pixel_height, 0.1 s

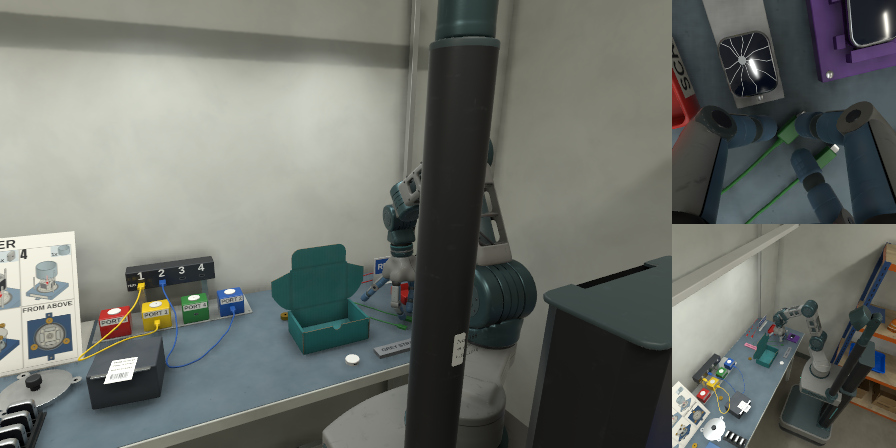R 192 516 959, 10 99 -7, -55 0 -83, 26, tips 0 -22 158, 26 0 157, 0 22 158, -127 0 135. Base. Camera 543, 0 27 96, 100 0 0

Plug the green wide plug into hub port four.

R405312020500500500499t500500500i500500500m500500500r499500499 B500500500
